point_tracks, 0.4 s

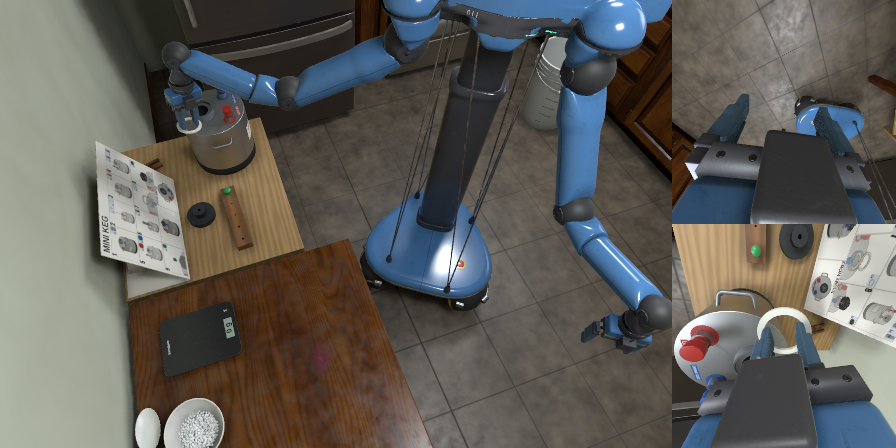R -458 -315 1354, -11 63 77, -77 43 -46, 33. L 717 314 1156, 3 53 85, -96 -23 17, 94. Base. Camera 1250, -3 -53 -85
0: (181.7, 88.5, 1.261)
1: (195.7, 119.0, 1.366)
2: (179.7, 124.5, 1.341)
10: (629.7, 326.5, 1.054)
11: (582.2, 335.1, 1.166)
12: (627.9, 347.2, 1.146)
base: (0.000, 0.000, 0.000)

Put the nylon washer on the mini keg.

0: (182.6, 73.6, 1.312)
1: (201.1, 100.7, 1.422)
2: (185.9, 108.1, 1.404)
10: (629.7, 326.5, 1.054)
11: (582.3, 335.2, 1.166)
12: (627.9, 347.2, 1.146)
